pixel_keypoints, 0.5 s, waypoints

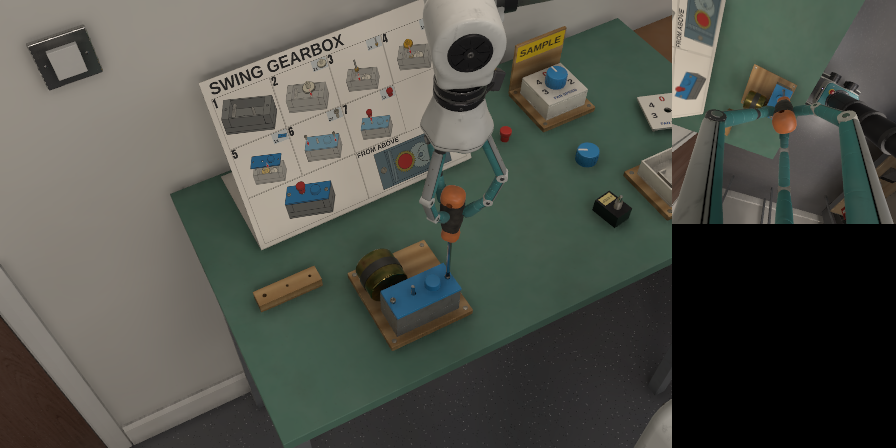R 154 -21 1029, 7 62 78, 36 71 -60, 25, tips 0 -21 198, 18 11 198, -11 7 197. Base. Camera 1055, -7 -61 -79

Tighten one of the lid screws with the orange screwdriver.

R617379504619463497602478514t502528491i467472481m520487491 B500500500
